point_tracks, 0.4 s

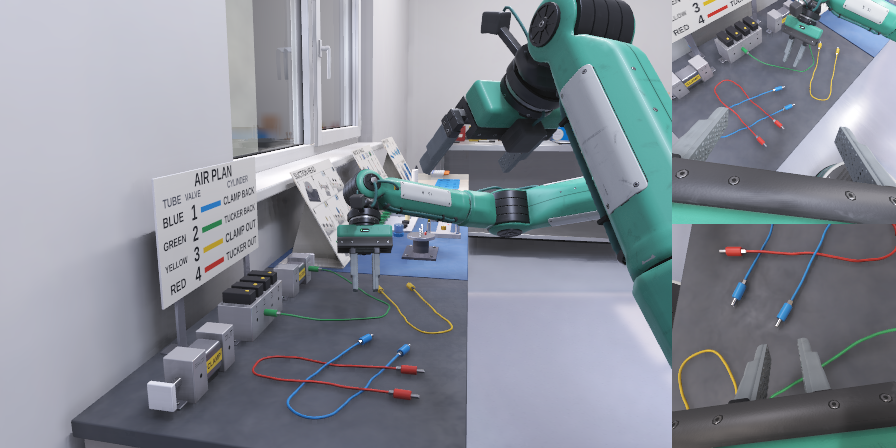R 58 121 1045, 0 93 -37, -100 0 1, 29. L 170 -79 673, -29 49 82, 93 -5 36, 110. Camera 430, -1 -98 -21
0: (363.2, 227.4, 1.089)
1: (376.6, 284.0, 1.045)
2: (352.1, 284.0, 1.045)
10: (524.0, 95.8, 0.575)
11: (510.1, 160.5, 0.696)
12: (424.3, 160.9, 0.649)

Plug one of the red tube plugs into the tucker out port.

0: (359.2, 238.6, 0.997)
1: (389.2, 297.1, 0.972)
2: (366.8, 301.7, 0.949)
10: (524.0, 95.9, 0.574)
11: (510.0, 160.6, 0.696)
12: (424.2, 160.9, 0.649)
